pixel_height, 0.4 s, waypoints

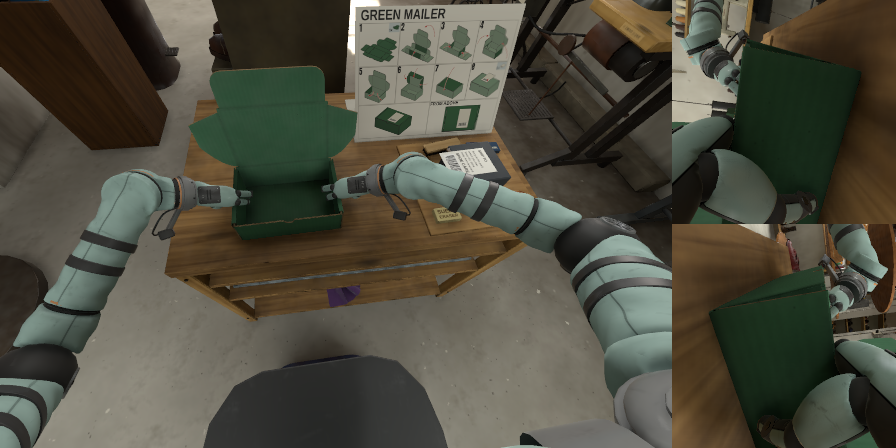R 18 508 366, -29 83 48, -95 -20 -23, 9, tips 14 30 103, 21 52 105, 3 52 106. L -203 508 341, 17 83 53, -98 19 1, 10, tips 18 -27 105, 18 -50 106, 4 -49 105. Base. Head -8 46. Camera 534, 3 87 48, 100 -4 0

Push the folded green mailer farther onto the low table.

R335193024501500501501t499500500i500500499m500500499 L240199025501501499508t495503500i500493499m500496500 B500500500 E501500
